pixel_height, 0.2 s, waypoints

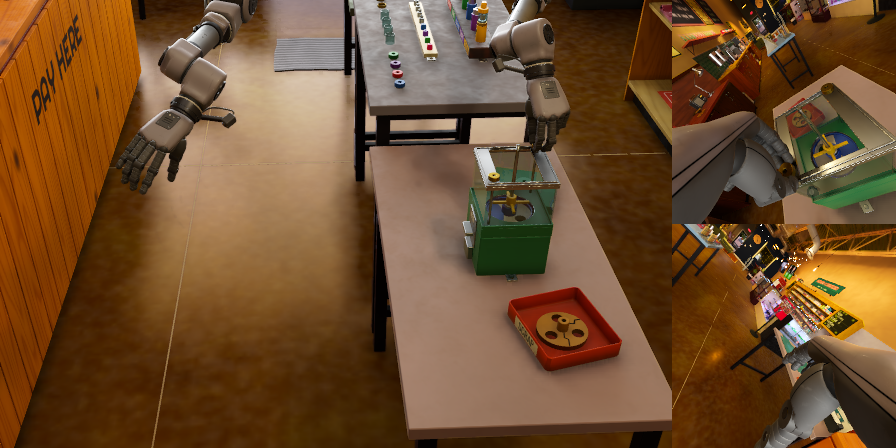R -359 895 1400, -35 90 -24, -35 -37 -86, 96, tips 15 -12 123, 26 105 124, 5 106 125, -16 106 122, -40 102 103. L 424 924 1584, 1 100 0, -22 0 98, 17, tips 15 -29 124, 22 -60 125, 5 -62 125, -12 -43 55, -28 -40 51. Base. Camera 1179, 0 58 81, 100 1 0

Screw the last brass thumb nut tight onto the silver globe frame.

R155180285500500500500t500500500 L536143255499503500501t500500500i500499500m500500500r500500500l500500500 B500500500
